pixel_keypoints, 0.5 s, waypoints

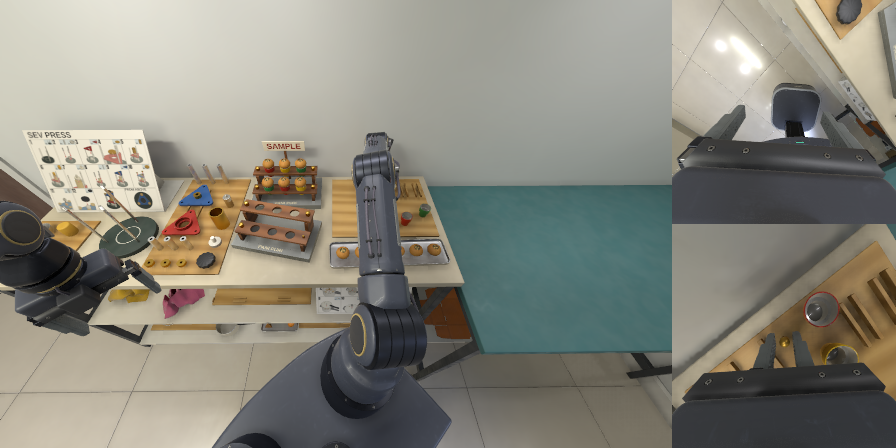R 181 -193 1009, 18 39 90, 85 41 -35, 24. L -406 155 440, 0 64 77, 75 -50 42, 110. Base. Head -41 50. Camera 687, 0 -64 -77

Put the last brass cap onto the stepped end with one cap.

R540410508538433503542435512 L228577500321590500243657500 B500500500
